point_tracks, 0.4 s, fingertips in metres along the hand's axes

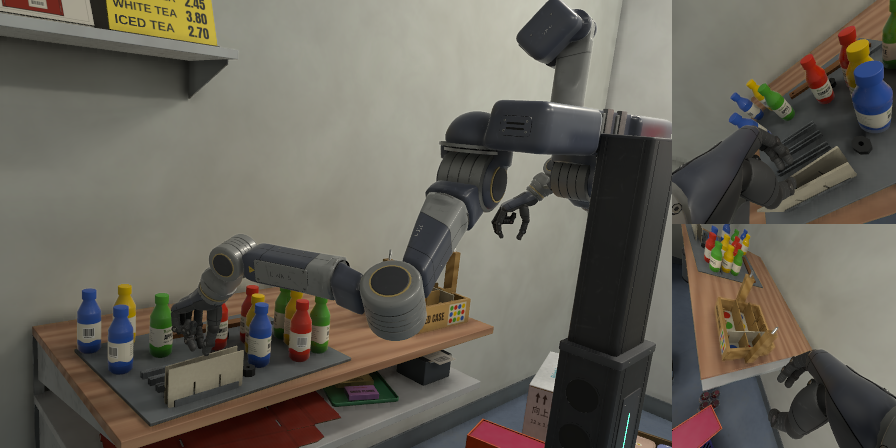R 532 32 1737, -8 98 19, -98 -11 15, 38, tips 15 21 124, 24 73 125, 7 73 125, -9 40 66, -21 39 60. L -262 237 1108, -8 98 19, 72 19 -67, 17, tips 15 -31 124, 24 -62 125, 6 -63 125, -10 -40 66, -21 -39 59. Base. Camera 564, 8 -98 -19
0: (514.6, 194.8, 1.715)
1: (518.9, 234.7, 1.733)
2: (499.5, 232.6, 1.741)
3 thumb: (0.015, 0.021, 0.124)
4 index: (0.024, 0.073, 0.125)
5 middle: (0.007, 0.073, 0.125)
6 ring: (-0.009, 0.040, 0.066)
7 little: (-0.021, 0.039, 0.060)
10: (202.4, 285.9, 1.085)
11: (205.8, 348.0, 1.096)
12: (195.1, 341.7, 1.120)
13 thumb: (0.015, -0.031, 0.124)
14 index: (0.024, -0.062, 0.125)
15 middle: (0.006, -0.063, 0.125)
16 ring: (-0.010, -0.040, 0.066)
17 little: (-0.021, -0.039, 0.059)
base: (0.000, 0.000, 0.000)

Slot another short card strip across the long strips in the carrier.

0: (514.7, 194.8, 1.715)
1: (519.0, 234.6, 1.733)
2: (499.5, 232.5, 1.741)
3 thumb: (0.015, 0.020, 0.124)
6 ring: (-0.010, 0.040, 0.065)
7 little: (-0.021, 0.039, 0.059)
10: (202.5, 285.9, 1.086)
11: (205.8, 348.0, 1.097)
12: (195.1, 341.7, 1.122)
13 thumb: (0.014, -0.031, 0.124)
